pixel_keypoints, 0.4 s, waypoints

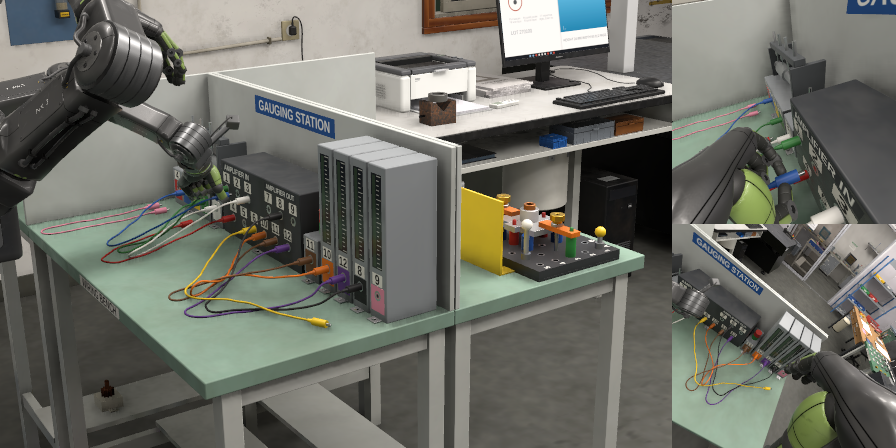R -310 -225 1576, 2 95 31, 85 -18 49, 96, tips 15 -12 123, 21 106 124, 4 106 125, -13 107 122, -28 104 102. L -245 -49 2139, 41 75 52, 52 27 -81, 2, tips 17 -34 106, 18 -58 108, 7 -45 62, -10 -43 56, -22 -42 51. Base. Camera 710, -3 -95 -31

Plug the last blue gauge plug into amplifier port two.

R296169500267292500337279500 L363397503391465504388462501t501496498i501506497m500501501r500500499l500500499 B500500500
